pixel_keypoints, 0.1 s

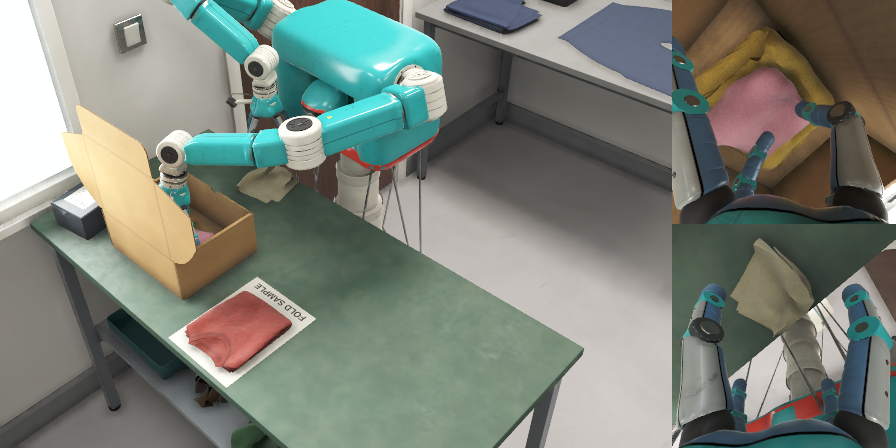R -176 -233 2002, 3 77 64, 68 -48 55, 126, tips 0 -73 123, 73 0 123, 0 73 123, -73 0 123. L -396 12 1801, -18 84 51, -63 30 -72, 34, tips 0 24 123, 97 0 108, 0 -24 123, -96 0 109. Base. Camera 1257, -3 -76 -64

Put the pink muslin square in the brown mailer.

R429308500t500500500i500500500m500500499r501500500 L336451504321521501341511504t500500500i500500500m500500500r499500499 B500500500
